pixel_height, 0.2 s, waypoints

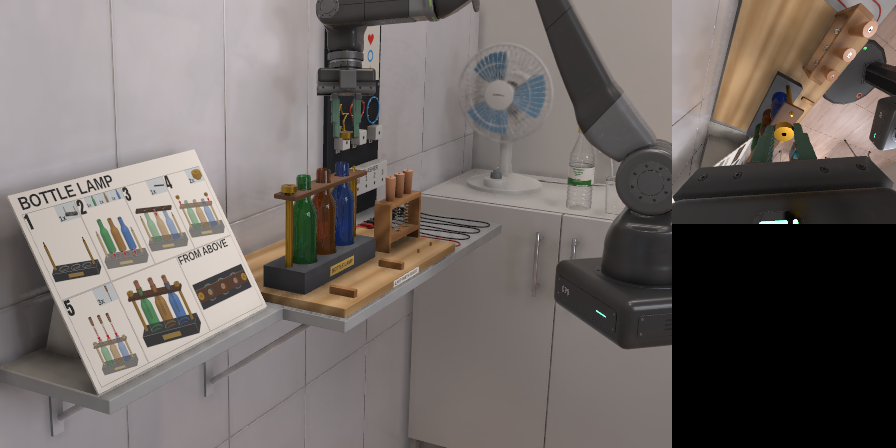R 25 321 1898, 2 96 -27, 100 0 8, 26. Camera 586, 0 26 97, 100 -2 0

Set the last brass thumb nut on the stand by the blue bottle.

R353140250500473500474
